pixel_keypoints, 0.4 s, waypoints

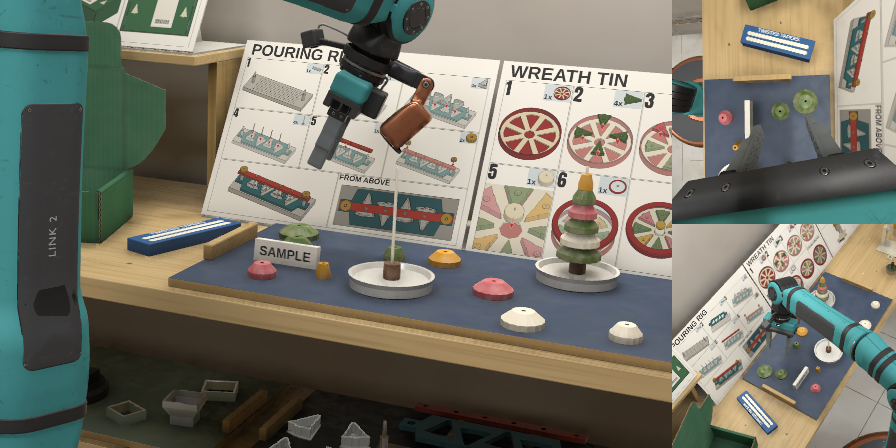R -18 -95 1528, -42 86 29, 18 -23 96, 58. Camera 432, 4 -97 -25

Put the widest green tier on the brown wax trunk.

R509301510459421518492407519
